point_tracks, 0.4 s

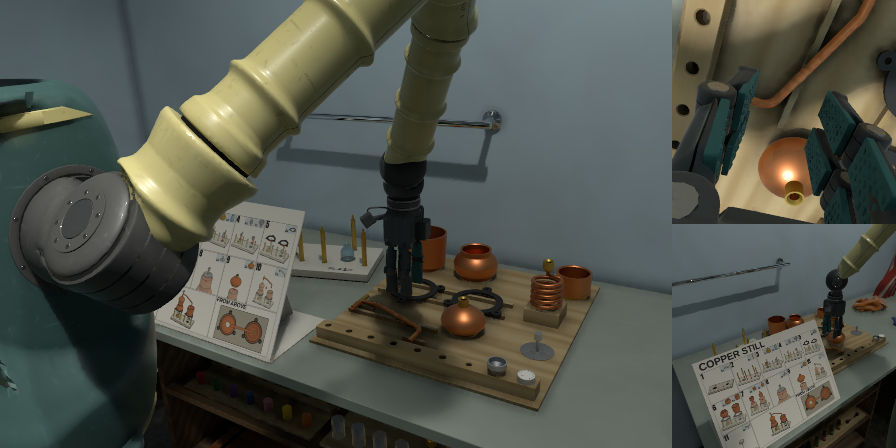R 137 110 1175, 5 94 34, 47 -33 82, 46. Camera 1397, -6 -94 -34
0: (403.0, 221.4, 1.134)
1: (397.4, 285.1, 1.148)
2: (409.9, 271.7, 1.202)

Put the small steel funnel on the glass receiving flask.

0: (439.3, 240.6, 1.058)
1: (432.1, 308.3, 1.072)
2: (445.3, 293.1, 1.125)
